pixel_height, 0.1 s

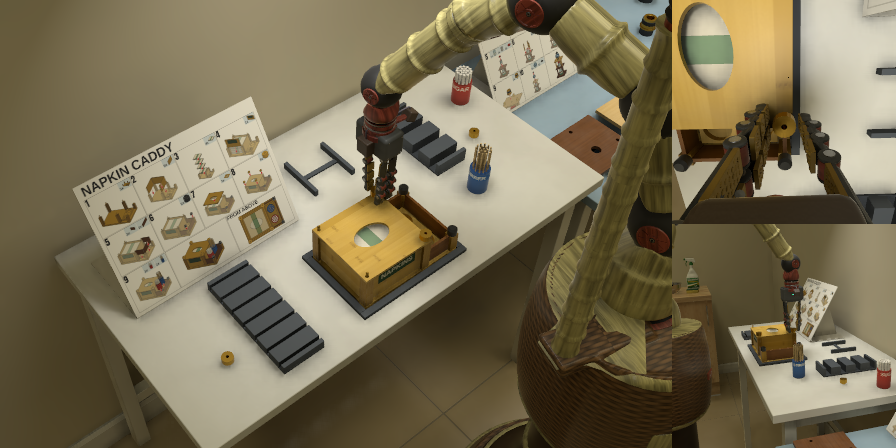R 89 1323 1270, 0 100 0, -65 0 76, 32. Base. Camera 1447, 0 75 66, 100 0 0

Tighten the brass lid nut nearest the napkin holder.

R375187124500448500500 B500500500
